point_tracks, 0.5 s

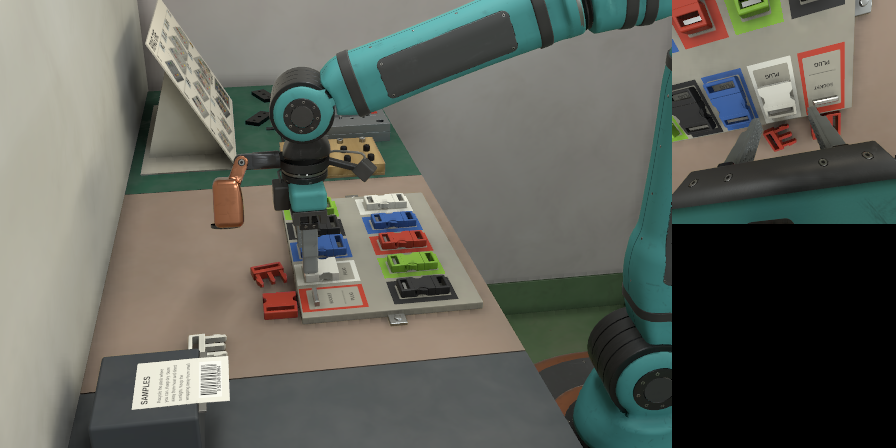R -42 40 1125, 1 88 47, 15 46 -87, 64. Camera 614, -1 -88 -47
0: (303.7, 175.3, 1.068)
1: (303.0, 236.6, 1.162)
2: (309.8, 265.4, 1.088)

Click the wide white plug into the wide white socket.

0: (238.4, 206.2, 0.979)
1: (234.0, 270.8, 1.069)
2: (240.8, 304.3, 0.997)
